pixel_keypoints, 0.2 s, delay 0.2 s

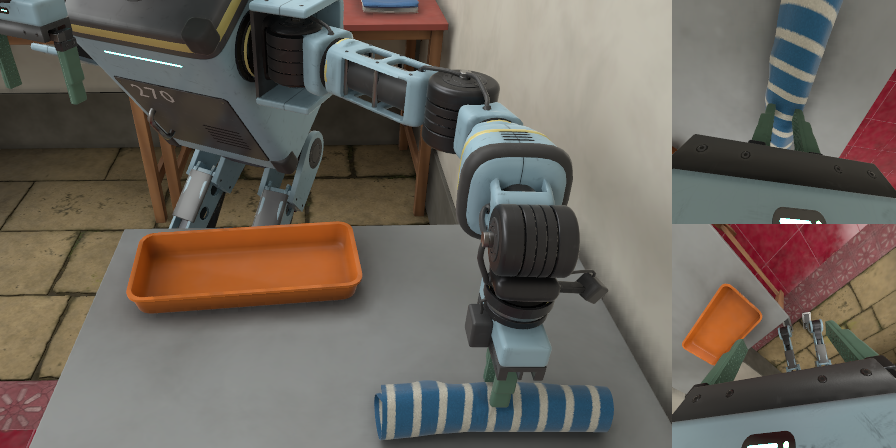R -396 -187 811, 0 81 59, -90 -25 35, 110. L 185 185 689, 0 81 58, -1 58 -81, 25. Base. Camera 616, 0 -81 -59

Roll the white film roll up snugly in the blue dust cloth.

R181157500 L681616475666754480659712476 B500500500
